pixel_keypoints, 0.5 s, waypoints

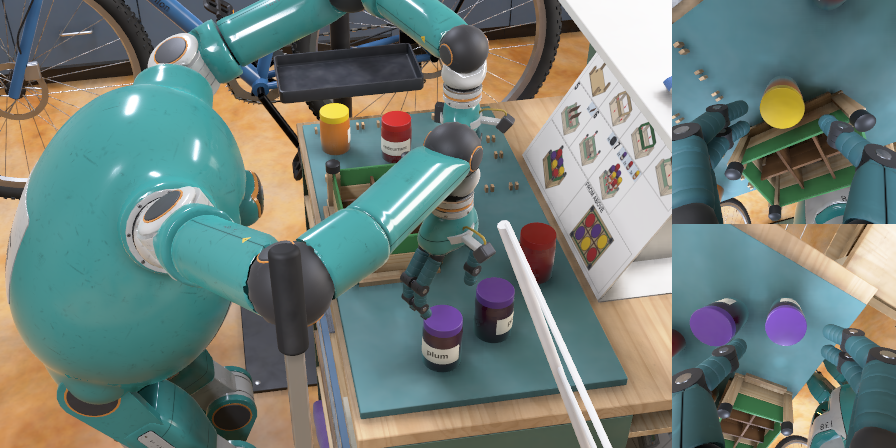R 153 93 1342, 3 79 62, -80 39 -46, 76, tips 0 -47 146, 12 46 147, -12 46 146. L 201 -77 1580, 4 79 61, -38 58 -72, 71, tips 0 44 145, 12 -43 146, -12 -43 147. Base. Camera 1935, -4 -79 -62

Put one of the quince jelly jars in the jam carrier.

R611497500634575501581620499t500500500i500500500m500500501 L622361513613471516626433508t500491500i500509500m500509500 B500500500
